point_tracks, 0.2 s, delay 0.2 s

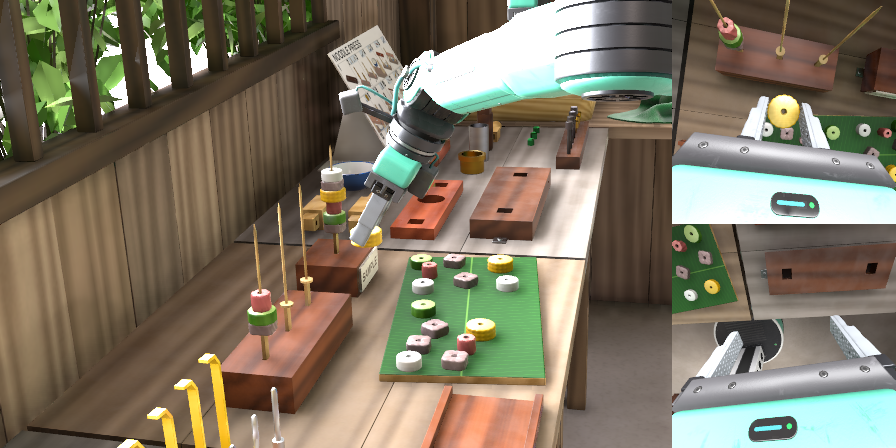R 315 -278 1685, 6 94 32, 17 -33 93, 110. L 38 6 1266, -42 80 42, 29 -33 90, 38. Camera 608, -6 -94 -32
0: (521.3, -13.9, 1.647)
1: (521.4, 65.5, 1.625)
2: (521.3, 52.1, 1.746)
10: (407.4, 148.6, 1.215)
11: (370.8, 220.0, 1.292)
12: (358.9, 235.1, 1.240)

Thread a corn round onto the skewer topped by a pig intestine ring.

0: (521.3, -13.9, 1.647)
1: (521.4, 65.5, 1.625)
2: (521.3, 52.0, 1.746)
10: (347.1, 125.9, 1.146)
11: (311.5, 202.5, 1.222)
12: (296.6, 217.4, 1.171)
